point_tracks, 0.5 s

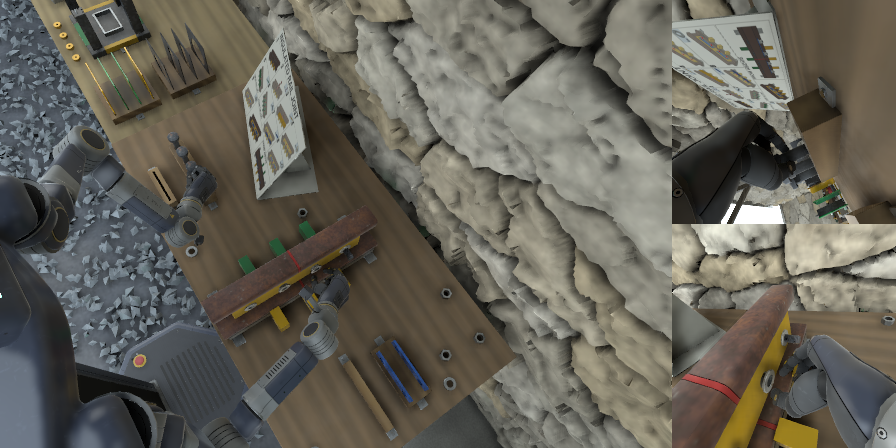R -41 139 1243, -44 -27 86, 83 -49 28, 10, tips 15 29 124, 15 65 125, 7 43 74, -10 40 66, -22 39 59. L -420 -153 1361, -55 -62 56, -83 49 -28, 2, tips 16 -35 124, 16 -60 125, 6 -44 66, -10 -41 58, -21 -40 53. Base. Camera 1286, 7 -40 -91
0: (340.0, 291.7, 1.141)
1: (315.2, 277.1, 1.239)
2: (324.5, 271.4, 1.248)
3: (0.015, 0.029, 0.124)
4: (0.015, 0.065, 0.125)
5: (0.007, 0.043, 0.074)
6: (-0.010, 0.040, 0.066)
7: (-0.022, 0.039, 0.059)
10: (209.2, 195.3, 1.294)
11: (189.7, 173.0, 1.358)
12: (196.6, 169.6, 1.364)
13: (0.016, -0.035, 0.124)
14: (0.016, -0.060, 0.125)
15: (0.006, -0.044, 0.066)
16: (-0.010, -0.041, 0.058)
17: (-0.021, -0.040, 0.053)
base: (0.000, 0.000, 0.000)

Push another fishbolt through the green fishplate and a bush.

0: (339.9, 291.8, 1.140)
1: (315.2, 277.2, 1.239)
2: (324.4, 271.4, 1.247)
3: (0.015, 0.030, 0.124)
5: (0.006, 0.043, 0.074)
7: (-0.021, 0.039, 0.059)
10: (210.0, 187.1, 1.233)
11: (190.9, 166.1, 1.303)
12: (197.3, 162.9, 1.309)
13: (0.021, -0.073, 0.102)
14: (0.025, -0.021, 0.102)
15: (0.006, -0.045, 0.063)
16: (-0.010, -0.042, 0.057)
17: (-0.021, -0.041, 0.051)
